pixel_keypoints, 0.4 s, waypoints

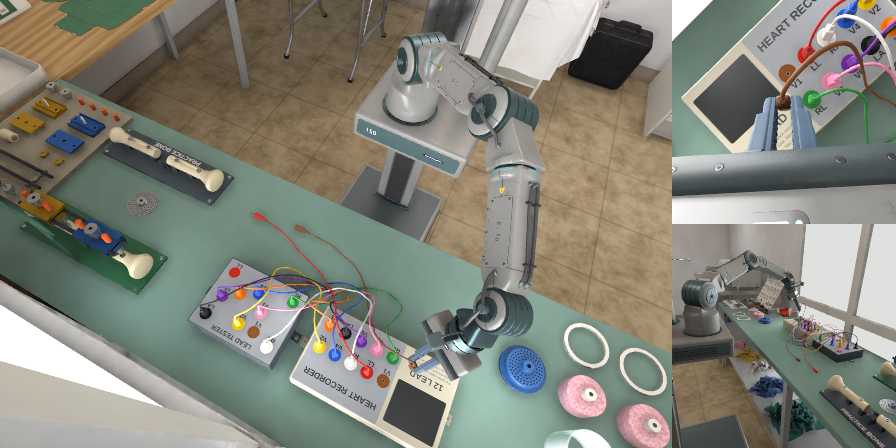R 162 276 758, -47 60 65, -41 -80 44, 12. Base. Camera 958, 5 -51 -86

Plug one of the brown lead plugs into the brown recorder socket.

R591686567555730554551716547
